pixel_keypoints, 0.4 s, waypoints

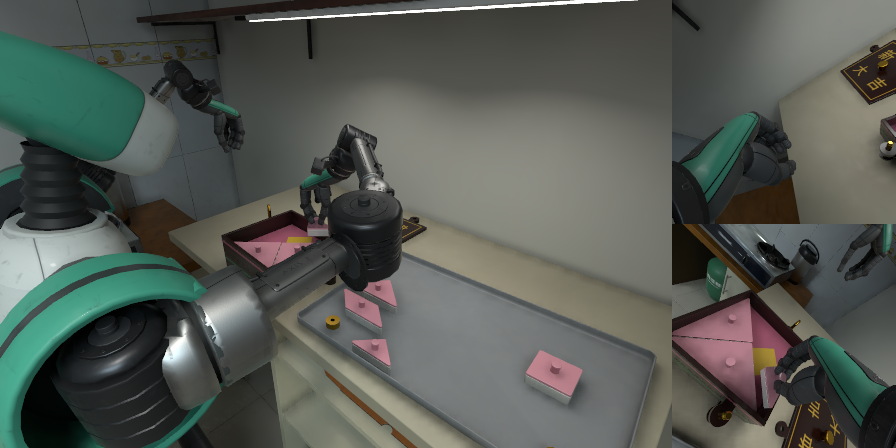R -44 -13 915, 3 89 46, -79 -26 56, 5, tips 15 37 124, 23 57 125, 6 57 125, -10 42 57, -21 42 52. L -285 -213 1059, 4 89 46, -60 39 -70, 18, tips 15 -30 124, 21 -63 125, 4 -63 125, -12 -64 121, -28 -65 109. Base. Camera 529, -3 -89 -46

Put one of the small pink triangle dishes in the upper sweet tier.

R480430511485502512480499508t501507498i499496499m501497498r500500500l501499501 L388315500t500501500i500500500r500501500l500500500
